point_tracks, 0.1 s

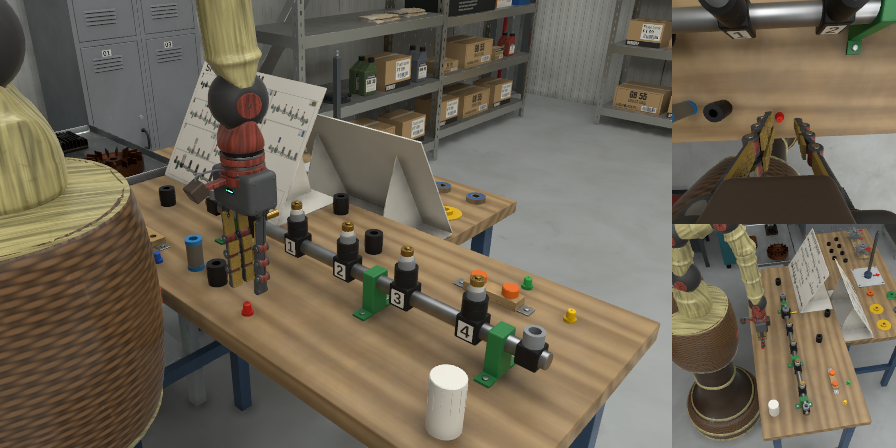R -132 81 952, 0 90 43, 72 30 -63, 32. Base. Camera 558, 0 -90 -43
0: (244.9, 204.3, 0.901)
1: (239.5, 269.1, 0.969)
2: (260.8, 281.0, 0.936)
base: (0.000, 0.000, 0.000)

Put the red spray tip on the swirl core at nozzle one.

0: (238.9, 210.7, 0.908)
1: (233.6, 274.4, 0.977)
2: (254.5, 286.5, 0.944)
